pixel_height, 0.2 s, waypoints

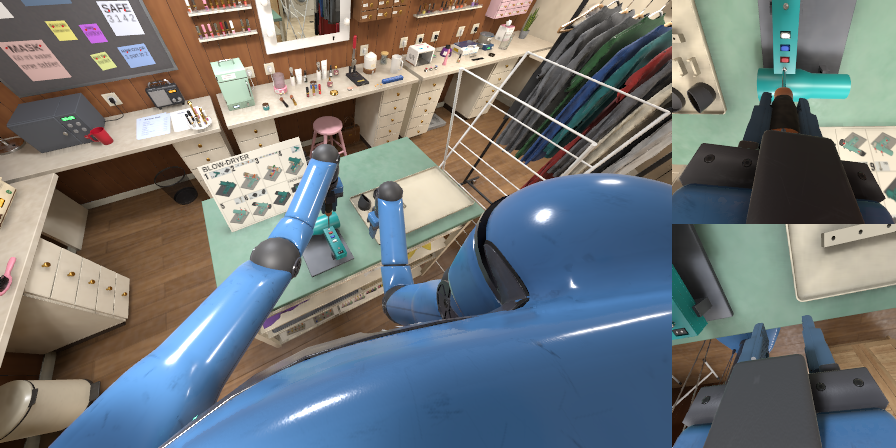R 163 739 457, 0 100 0, 91 0 42, 42. L -28 637 496, 0 100 0, -97 0 -26, 30. Base. Camera 860, 0 83 56, 100 0 0

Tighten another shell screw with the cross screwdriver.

R377231122 L327206224500451500470 B500500500
